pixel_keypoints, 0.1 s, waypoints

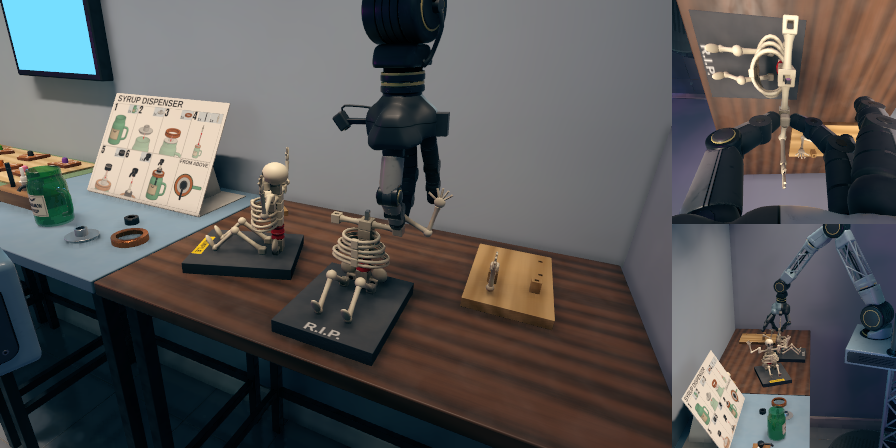R 99 -19 621, 5 91 41, 42 -39 82, 8, tips 0 -16 175, 30 99 175, 0 16 177, -30 95 176. Camera 380, 3 -92 -38

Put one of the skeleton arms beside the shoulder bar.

R564369504561487508564480497t500520490i500500500m500468483r500500500
